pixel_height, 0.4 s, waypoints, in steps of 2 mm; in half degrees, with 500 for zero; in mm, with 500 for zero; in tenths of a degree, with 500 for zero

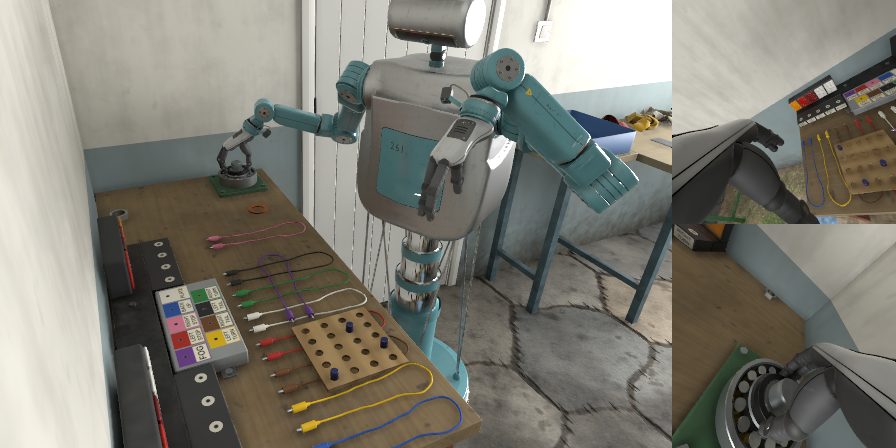R -325 664 1575, 0 100 2, -98 0 -20, 60, tips 13 8 124, 21 83 126, 4 84 126. L 192 363 751, 0 100 0, 62 0 78, 96, tips 15 12 123, 21 -106 124, 4 -106 125. Base. Camera 1578, 1 49 87, 100 -3 0

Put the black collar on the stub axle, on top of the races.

R236167457500500500506t500498500i500504500m500502500 L442198607 B500500500
